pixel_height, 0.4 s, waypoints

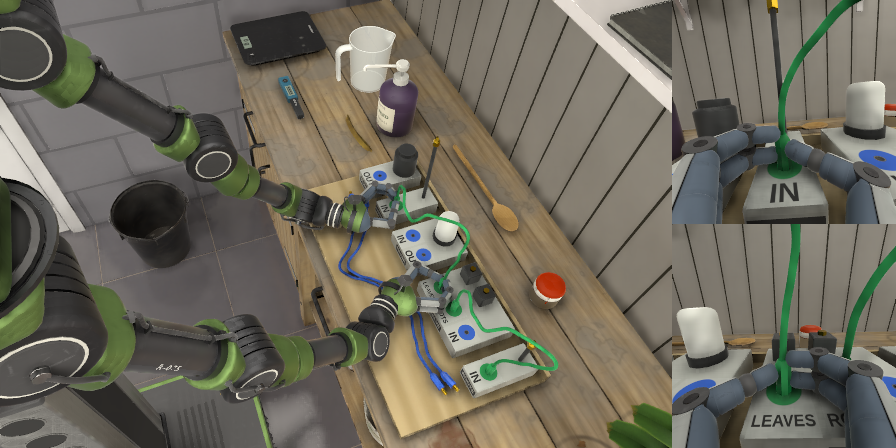R 260 1018 580, 93 1 35, 35 -7 -93, 7, tips 0 -14 127, 12 10 130, -12 11 131. L 170 1016 807, 93 -13 34, 36 18 -91, 5, tips 0 10 127, 12 -12 132, -12 -12 131. Base. Camera 1099, 1 81 58, 100 -2 0

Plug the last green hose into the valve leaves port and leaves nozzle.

R445281079499500502493t500512493i500489493m500488494 L398197085499501501495t500489493i500512493m500512493 B499500500
